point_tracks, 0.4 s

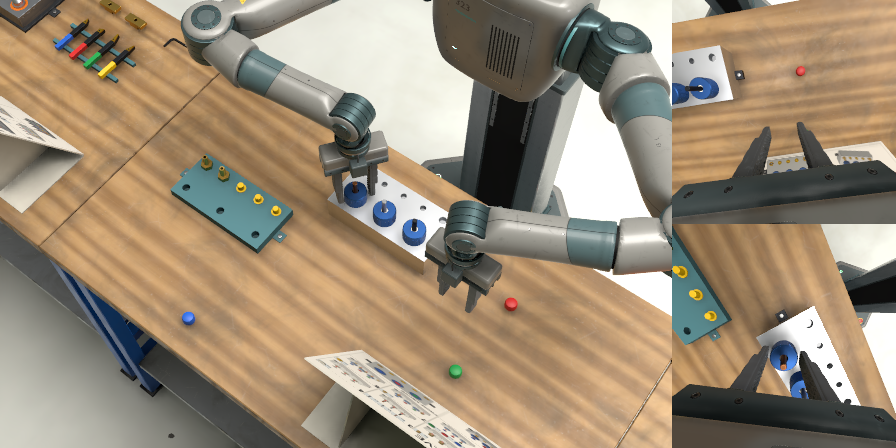R 41 -66 1899, 5 50 86, 96 -25 9, 56. L 226 134 1693, 5 50 86, 78 52 -34, 48. Base. Camera 1701, -4 -50 -86
0: (352.9, 158.6, 1.795)
1: (336.9, 195.5, 1.895)
2: (372.2, 186.6, 1.902)
10: (461.3, 265.4, 1.589)
11: (472.1, 305.3, 1.681)
12: (441.6, 285.2, 1.704)
base: (0.000, 0.000, 0.000)

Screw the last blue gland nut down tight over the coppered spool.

0: (353.1, 158.3, 1.795)
1: (340.2, 194.7, 1.896)
2: (368.8, 186.8, 1.903)
10: (461.4, 265.5, 1.589)
11: (472.2, 305.4, 1.681)
12: (441.7, 285.3, 1.704)
